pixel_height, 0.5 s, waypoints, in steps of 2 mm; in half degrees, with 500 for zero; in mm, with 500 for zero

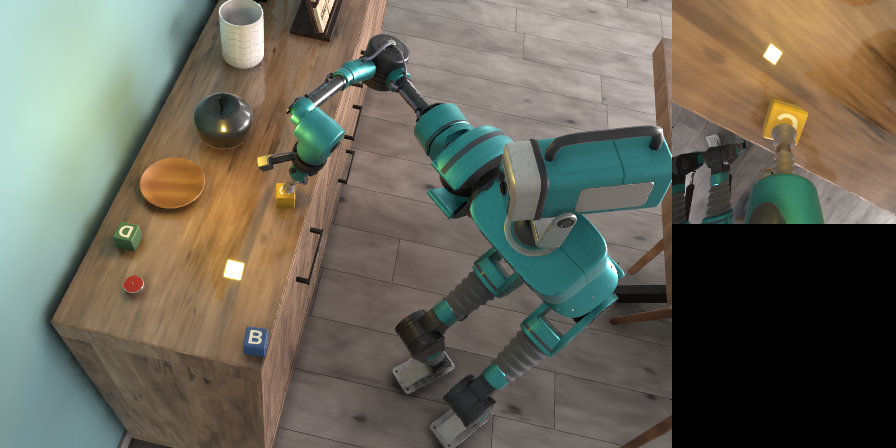R -12 1028 775, -32 95 2, -56 -21 80, 0. Camera 1898, 7 83 56, 100 -8 0

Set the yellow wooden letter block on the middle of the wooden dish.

R281190430500500500500
